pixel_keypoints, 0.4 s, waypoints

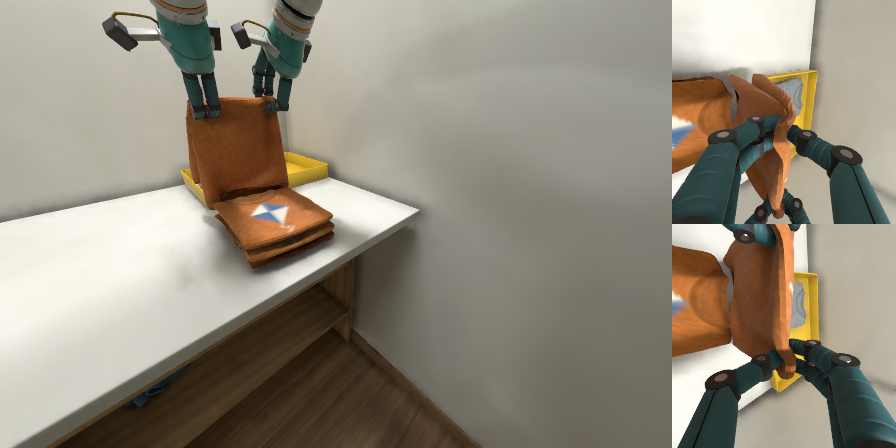R -142 -248 464, -48 40 78, -46 -87 17, 2, tips 0 -8 142, 12 10 145, -12 10 145. L -241 -212 400, -36 35 87, -46 -87 16, 2, tips 0 9 143, 12 -10 145, -12 -10 145. Base. Head -20 30. Camera 1059, 0 -87 -50

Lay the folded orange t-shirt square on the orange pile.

R495283330464373371460362368t500517491i500483492m500484493 L386277285389371347393386350t500481489i500516493m500516493 B500500500
